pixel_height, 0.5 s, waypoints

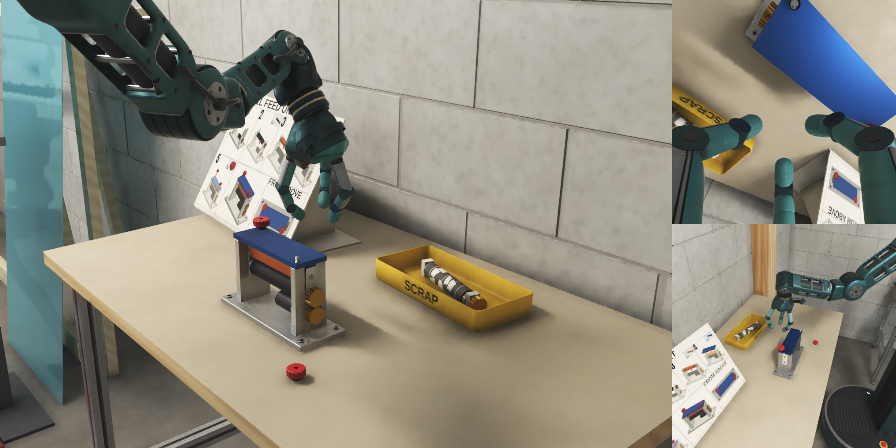R -28 372 1132, 2 99 13, -74 -7 67, 46, tips 0 -31 153, 27 15 152, -27 16 152. Base. Camera 552, 0 33 94, 100 0 0

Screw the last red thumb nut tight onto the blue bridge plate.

R306217186488391498501t500500500i500500500m500500500 B500500500
